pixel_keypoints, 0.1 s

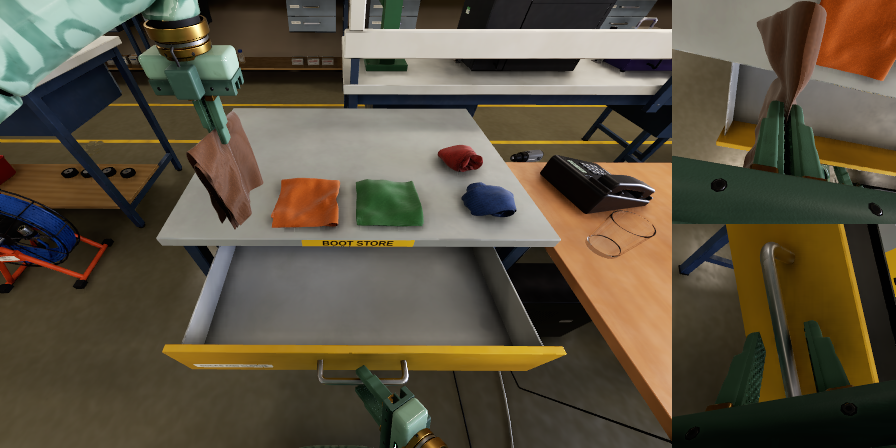R 50 291 468, -53 -27 80, 0 -95 -32, 34. L -192 -147 423, 0 63 77, 100 1 -1, 3. Base. Head 0 49. Camera 1261, 0 -66 -75

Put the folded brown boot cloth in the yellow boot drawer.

R588849454533764464534731462 L351241500390366500378366500 B500500500 E500500
